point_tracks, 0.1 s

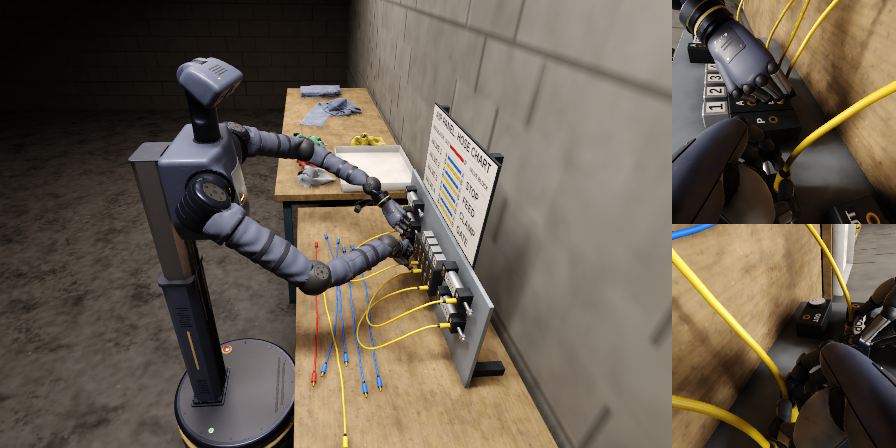R 273 150 1413, 68 62 39, -10 -46 88, 0, tips 19 38 104, 20 54 106, 6 44 63, -10 42 56, -22 42 51. L 272 30 1511, 68 57 47, -12 -54 83, 3, tips 19 -34 106, 18 -58 108, 6 -46 62, -11 -43 55, -22 -42 51. Base. Camera 989, 1 -84 -54
0: (389.6, 244.8, 1.366)
1: (411.0, 266.0, 1.404)
2: (409.5, 263.0, 1.422)
3: (0.019, 0.038, 0.104)
4: (0.020, 0.054, 0.106)
5: (0.006, 0.044, 0.063)
6: (-0.010, 0.042, 0.056)
7: (-0.022, 0.042, 0.051)
10: (386.0, 212.8, 1.455)
11: (404.4, 229.2, 1.521)
12: (405.9, 232.4, 1.502)
13: (0.019, -0.034, 0.106)
14: (0.018, -0.058, 0.108)
15: (0.006, -0.046, 0.062)
16: (-0.011, -0.043, 0.055)
17: (-0.022, -0.042, 0.051)
base: (0.000, 0.000, 0.000)

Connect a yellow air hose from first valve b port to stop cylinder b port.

0: (392.2, 244.2, 1.364)
1: (413.8, 265.5, 1.402)
2: (412.3, 262.4, 1.419)
3: (0.021, 0.059, 0.091)
4: (0.023, 0.035, 0.093)
7: (-0.021, 0.042, 0.051)
10: (383.0, 213.1, 1.457)
11: (401.3, 229.3, 1.524)
12: (403.0, 232.8, 1.503)
13: (0.020, -0.033, 0.106)
14: (0.019, -0.059, 0.107)
15: (0.006, -0.045, 0.062)
